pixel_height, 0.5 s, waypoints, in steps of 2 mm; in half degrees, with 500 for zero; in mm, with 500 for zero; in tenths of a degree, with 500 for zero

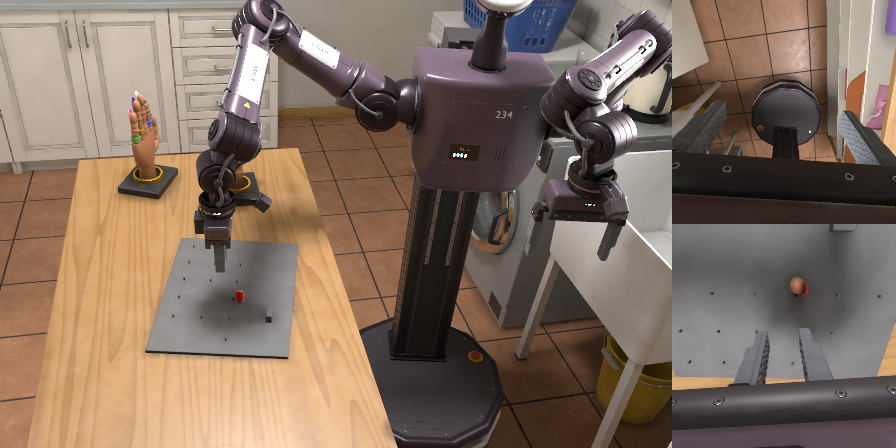R -181 847 1017, 0 100 0, 9 0 -100, 29. L 415 645 840, 0 100 0, -100 0 0, 110. Base. Camera 1829, 3 59 81, 100 -6 0

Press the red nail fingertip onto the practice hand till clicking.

R239278474500516501500 L566249592 B500500500
